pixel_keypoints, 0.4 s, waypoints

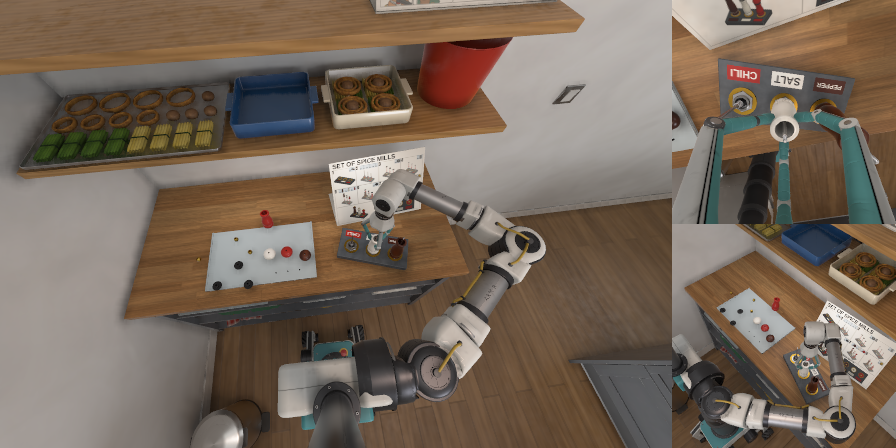R 159 66 968, 2 50 87, 83 47 -29, 32, tips 0 -22 198, 20 12 199, -18 11 199. Base. Camera 1012, 0 -48 -88

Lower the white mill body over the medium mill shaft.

R543503510534522507542528512t500507499i489494497m510494497 B500500500
